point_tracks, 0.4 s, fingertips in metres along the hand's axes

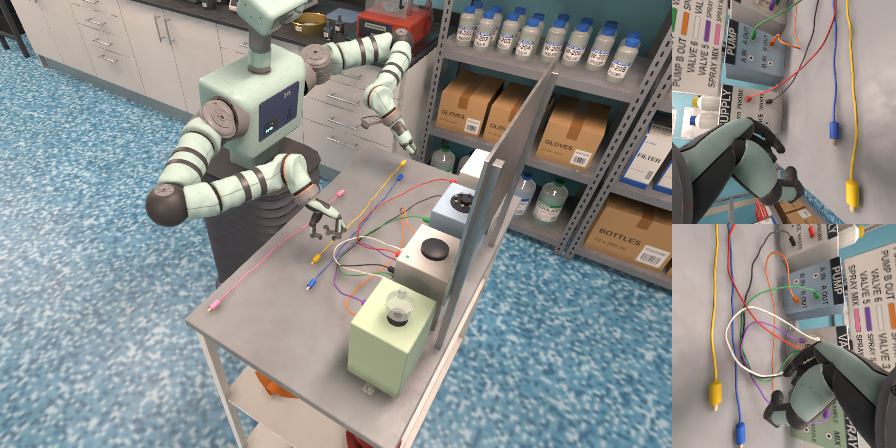R -23 43 1093, -5 97 24, 100 6 -3, 13, tips 14 21 90, 15 57 91, 5 37 62. L 236 -231 1394, 42 48 77, -45 -62 64, 12, tips 14 -22 91, 15 -57 91, 6 -36 62. Base. Camera 864, 1 -73 -68
0: (328.1, 193.2, 1.064)
1: (319.3, 239.7, 1.093)
2: (332.4, 240.5, 1.092)
3 thumb: (0.014, 0.021, 0.090)
4 index: (0.015, 0.057, 0.091)
5 middle: (0.005, 0.037, 0.062)
10: (396.8, 126.8, 1.302)
11: (405.6, 148.6, 1.405)
12: (411.3, 153.8, 1.384)
13 thumb: (0.014, -0.022, 0.091)
14 index: (0.015, -0.057, 0.091)
15 middle: (0.006, -0.036, 0.062)
base: (0.000, 0.000, 0.000)

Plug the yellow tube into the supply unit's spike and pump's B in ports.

0: (324.7, 199.7, 1.087)
1: (309.8, 242.7, 1.121)
2: (321.6, 246.2, 1.113)
5 middle: (0.005, 0.037, 0.061)
10: (395.5, 130.2, 1.336)
11: (399.5, 149.1, 1.447)
12: (407.2, 153.2, 1.430)
13 thumb: (0.015, -0.021, 0.091)
15 middle: (0.006, -0.037, 0.062)
